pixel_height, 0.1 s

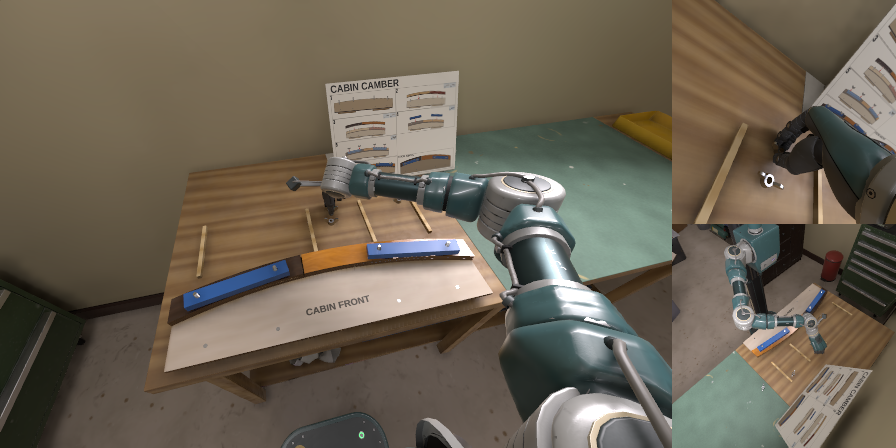R -18 553 532, -1 100 -1, -8 1 100, 8, tips 14 32 126, 24 54 126, 6 57 126, -10 40 65, -21 39 59. Base. Head -13 50. Camera 569, 0 76 65, 100 0 0

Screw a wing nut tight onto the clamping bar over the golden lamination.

R329206018500500500492t503519494i498494497m499493496r500500497l501500498 B500500500
